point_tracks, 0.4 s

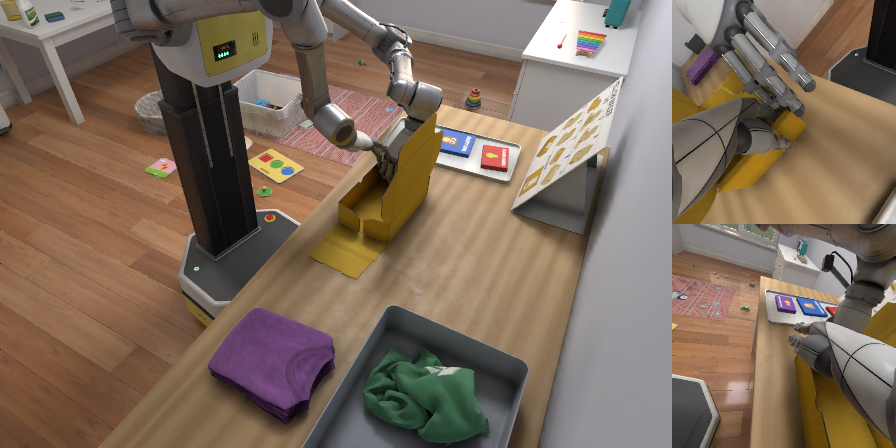R 39 -176 1345, -18 56 81, 81 -38 45, 38, tips 30 105 101, 29 152 109, 5 166 110, -32 126 127. L 187 -153 1393, 17 61 77, 72 -61 33, 4, tips 21 -62 131, 27 -85 132, 5 -80 138, -15 -73 131. Base. Camera 1633, 0 -73 -68
0: (357.7, 131.3, 1.249)
1: (340.5, 164.8, 1.332)
2: (356.6, 158.2, 1.358)
3: (0.030, 0.105, 0.101)
4: (0.029, 0.152, 0.109)
5: (0.005, 0.166, 0.110)
6: (-0.032, 0.126, 0.127)
10: (395.2, 141.3, 1.300)
11: (400.8, 169.2, 1.397)
12: (395.3, 173.8, 1.389)
13: (0.021, -0.062, 0.131)
14: (0.027, -0.085, 0.132)
15: (0.005, -0.080, 0.138)
16: (-0.015, -0.073, 0.131)
base: (0.000, 0.000, 0.000)

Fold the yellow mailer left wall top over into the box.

0: (353.1, 140.0, 1.256)
1: (342.6, 171.9, 1.350)
2: (358.3, 162.2, 1.369)
3: (0.031, 0.105, 0.101)
4: (0.029, 0.154, 0.105)
6: (-0.028, 0.147, 0.113)
10: (394.7, 145.6, 1.311)
11: (400.6, 172.5, 1.408)
12: (396.1, 176.5, 1.402)
13: (0.026, -0.089, 0.116)
14: (0.026, -0.073, 0.131)
15: (0.005, -0.069, 0.136)
16: (-0.013, -0.067, 0.130)
